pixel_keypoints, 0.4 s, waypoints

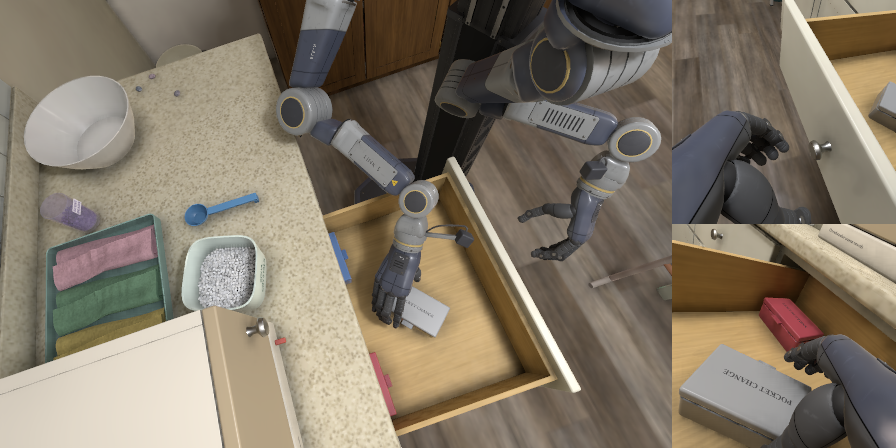R 154 167 749, 21 63 75, -54 71 -45, 96, tips 15 -13 123, 22 106 124, 4 106 125, -12 107 122, -29 104 102. L 412 25 713, -53 28 80, -32 -94 11, 61, tips 15 -9 124, 21 -85 125, 4 -84 125, -12 -85 122, -27 -87 109. Camera 818, -11 -35 -93

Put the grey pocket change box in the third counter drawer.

R566564459580576466556642463t500500500i500500500m500500500r500500500l500501500 L758491500687491500700541500t500500500i500500500m500500500r500499500l500500500
